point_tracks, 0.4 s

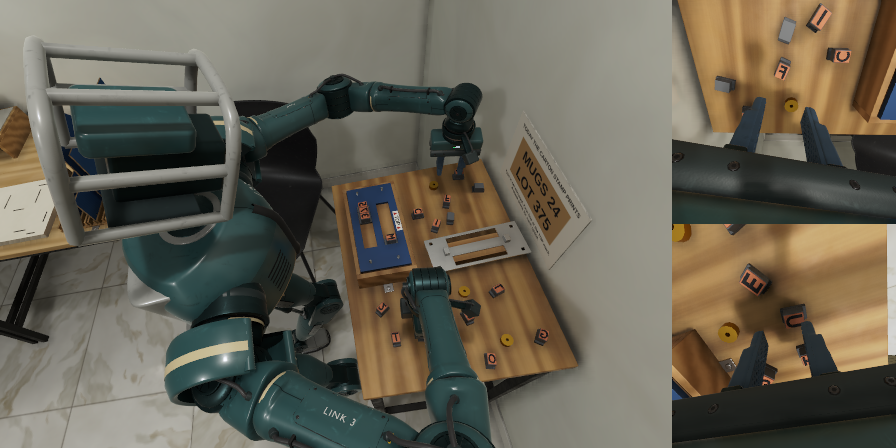R 186 214 784, 14 52 84, 1 85 -53, 37. L 289 -138 906, 13 53 84, -99 0 16, 39. Base. Camera 856, -14 -53 -84
0: (423.6, 302.1, 0.683)
1: (417.9, 307.7, 0.799)
2: (421.4, 333.5, 0.769)
10: (455.8, 133.7, 0.805)
11: (436.7, 168.8, 0.910)
12: (460.7, 168.3, 0.901)
base: (0.000, 0.000, 0.000)

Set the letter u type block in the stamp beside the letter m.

0: (426.8, 309.3, 0.684)
1: (422.1, 314.4, 0.799)
2: (423.5, 340.4, 0.770)
10: (455.7, 133.6, 0.805)
11: (436.6, 168.7, 0.910)
12: (460.6, 168.1, 0.901)
